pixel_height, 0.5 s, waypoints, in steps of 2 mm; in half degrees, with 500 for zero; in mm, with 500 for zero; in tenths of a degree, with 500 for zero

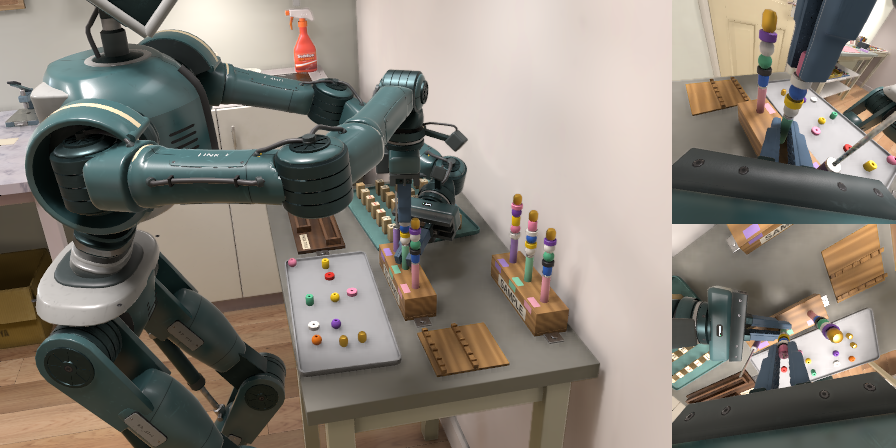R 85 524 1020, 0 100 0, -7 0 -100, 13. L 86 612 1022, -47 34 -81, -87 0 50, 11. Base. Camera 1478, -3 47 88, 100 6 0

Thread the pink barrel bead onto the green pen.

R404211477500500500515 L405256433500500500489 B500500500
